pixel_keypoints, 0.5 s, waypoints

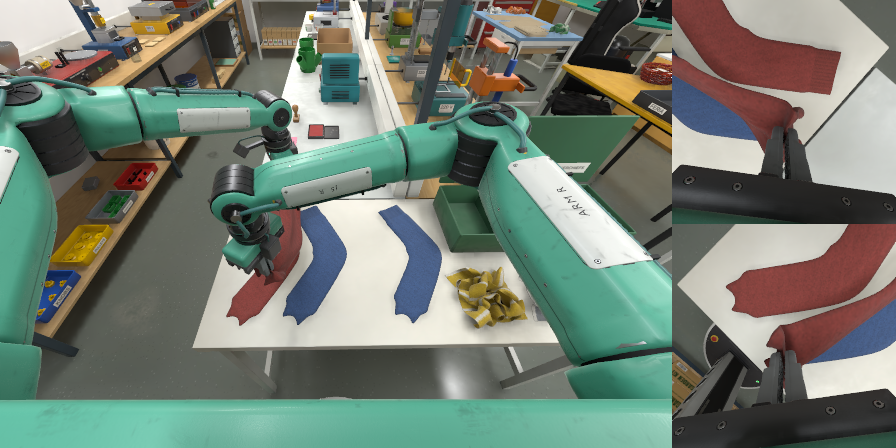R -148 93 545, 0 66 76, 45 -67 58, 4. L -143 -113 725, 0 65 76, -44 -68 59, 4. Base. Head 0 49. Camera 633, 0 -66 -75

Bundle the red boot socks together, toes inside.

R418535580426589565434573569 L440407559446452554449463549 B500500500
